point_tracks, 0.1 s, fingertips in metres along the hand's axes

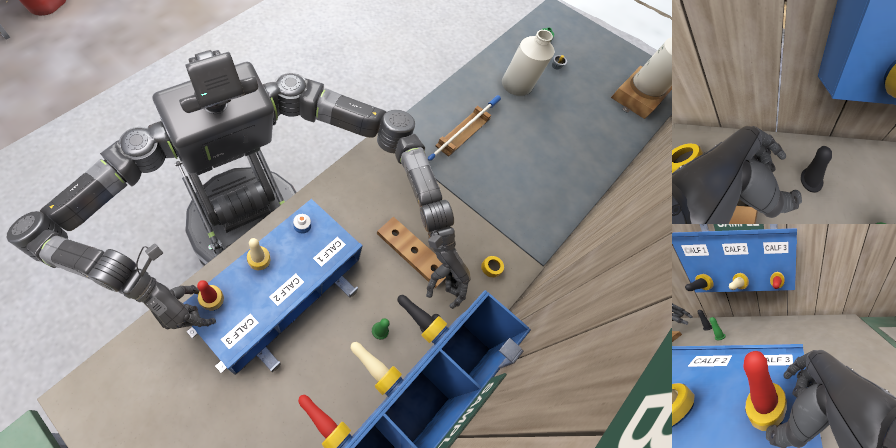R -313 196 1031, 50 12 86, 46 80 -38, 46, tips 11 4 124, 15 88 126, 6 44 74, -10 41 65, -22 39 59. L 277 194 1127, -33 86 40, -89 -42 16, 31, tips 15 -15 125, 15 -78 125, 7 -44 74, -10 -40 66, -21 -39 60. Base. Camera 1150, 4 -45 -89
0: (161.4, 307.5, 0.928)
1: (199.0, 293.0, 1.043)
2: (208.7, 317.3, 1.018)
3 thumb: (0.011, 0.004, 0.124)
4 index: (0.015, 0.088, 0.126)
5 middle: (0.006, 0.044, 0.074)
6 ring: (-0.010, 0.041, 0.065)
7 little: (-0.022, 0.039, 0.059)
10: (461.6, 259.7, 1.079)
11: (432.0, 293.1, 1.132)
12: (450.3, 301.9, 1.123)
13 thumb: (0.015, -0.015, 0.125)
14 index: (0.015, -0.078, 0.125)
15 middle: (0.007, -0.044, 0.074)
16 ring: (-0.010, -0.040, 0.066)
17 little: (-0.021, -0.039, 0.060)
base: (0.000, 0.000, 0.000)

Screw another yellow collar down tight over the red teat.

0: (167.3, 300.7, 0.935)
1: (204.2, 287.2, 1.050)
2: (213.7, 310.8, 1.026)
3 thumb: (0.018, 0.005, 0.124)
4 index: (0.015, 0.087, 0.126)
10: (461.8, 260.1, 1.080)
11: (432.2, 293.4, 1.132)
12: (450.6, 302.2, 1.124)
13 thumb: (0.016, -0.014, 0.125)
14 index: (0.015, -0.079, 0.125)
16 ring: (-0.010, -0.040, 0.065)
17 little: (-0.021, -0.039, 0.059)
base: (0.000, 0.000, 0.001)
